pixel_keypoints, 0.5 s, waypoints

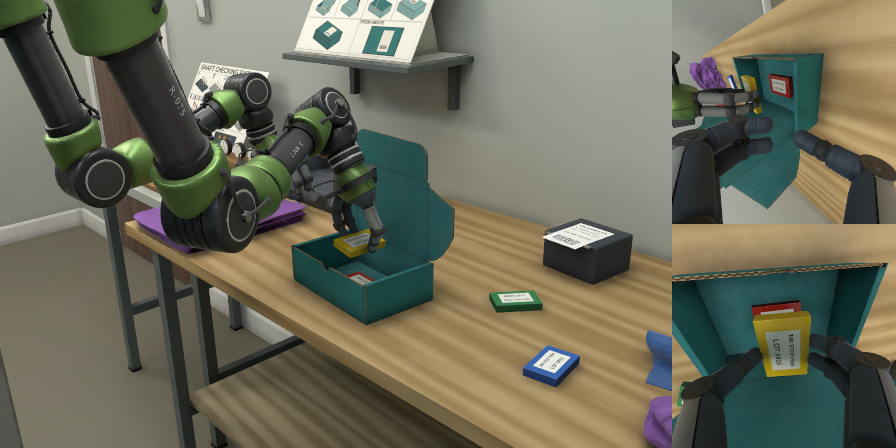R 44 25 1265, 11 81 57, -60 -41 69, 47, tips 0 -32 145, 12 33 146, -12 33 146. L -64 -53 1374, 57 79 -25, -22 44 87, 19, tips 0 18 129, 12 -19 131, -12 -18 131. Base. Camera 575, -4 -94 -35

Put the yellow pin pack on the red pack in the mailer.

R509475531530566521513552516t500510498i500495500m500489498 L434389501465464500469452504t500499500i500503500m500502499 B500500500
